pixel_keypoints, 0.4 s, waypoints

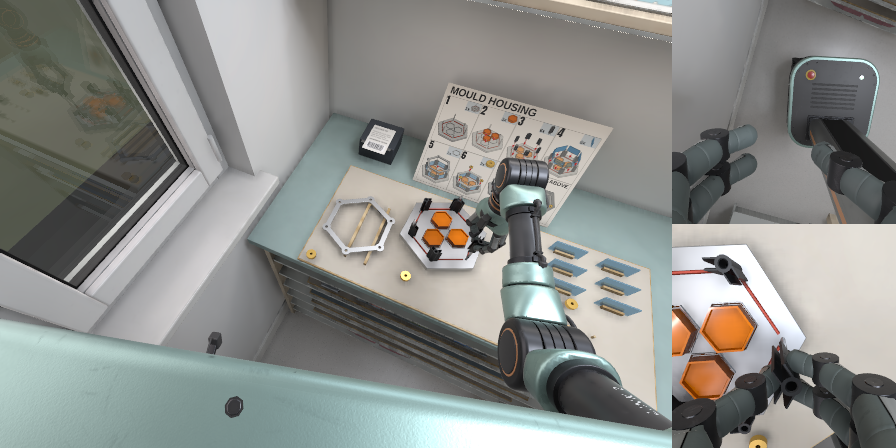R 353 43 790, 4 55 83, 50 71 -49, 2, tips 0 -9 146, 12 10 147, -12 10 147. L -225 330 641, 0 52 86, 99 13 -8, 38, tips 0 28 146, 12 -27 147, -12 -27 147. Base. Camera 826, 0 -52 -86

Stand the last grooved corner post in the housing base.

R658487511636524509641530514t500514493i500488495m500489495 L366736499400747500376741499t500500500i500500500m500500500 B500500500
